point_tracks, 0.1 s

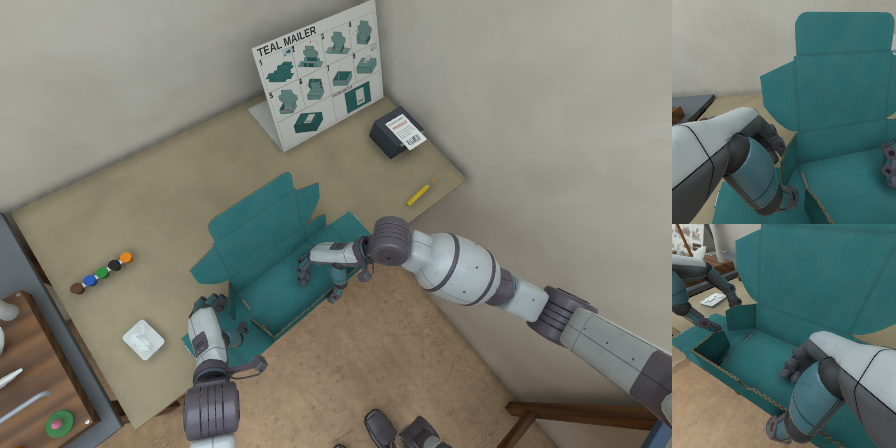R -45 160 937, -25 77 58, -83 -49 29, 63, tips 22 15 153, 30 98 155, 8 99 152. L -239 210 849, 15 -2 99, 68 73 -9, 48, tips 22 -24 153, 29 -93 155, 6 -92 154. Base. Camera 950, 16 -40 -90
0: (328.6, 251.8, 0.867)
1: (330.7, 295.2, 0.925)
2: (303.9, 277.6, 0.949)
3: (0.022, 0.015, 0.153)
4: (0.030, 0.098, 0.155)
5: (0.008, 0.099, 0.152)
10: (204.9, 330.5, 0.730)
11: (240.4, 325.7, 0.846)
12: (221.1, 303.6, 0.852)
13: (0.022, -0.024, 0.153)
14: (0.029, -0.093, 0.155)
15: (0.006, -0.092, 0.154)
base: (0.000, 0.000, 0.000)

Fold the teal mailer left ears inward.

0: (327.5, 253.7, 0.881)
1: (330.4, 296.8, 0.936)
2: (305.2, 280.7, 0.962)
3: (0.022, 0.018, 0.154)
4: (0.030, 0.097, 0.155)
5: (0.006, 0.098, 0.154)
10: (221.1, 322.1, 0.733)
11: (252.2, 320.1, 0.850)
12: (234.4, 297.2, 0.855)
14: (0.030, -0.092, 0.155)
